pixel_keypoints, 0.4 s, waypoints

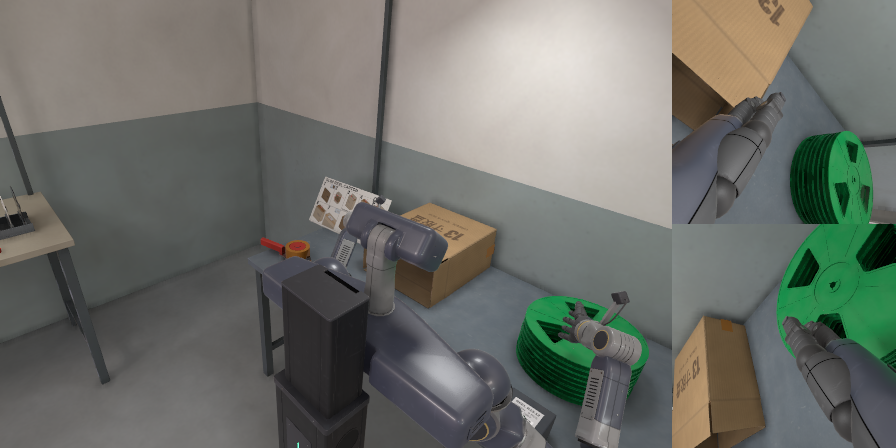R 561 220 1104, -55 -28 79, 73 31 61, 28, tips 55 104 74, 27 143 97, 4 150 106, -18 145 97, -39 120 89. L 279 80 1351, 81 40 -43, -40 -15 -90, 28, tips 55 -104 74, 27 -143 96, 4 -150 106, -18 -145 97, -40 -123 85. Base. Camera 996, 2 -89 -46

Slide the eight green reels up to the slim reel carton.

R755653501704618499712624503t500500500i500500500m500503496r500500501l499503496 L553513501582534498586536504t499499500i500500500m500497496r500500500l500500500 B498472502
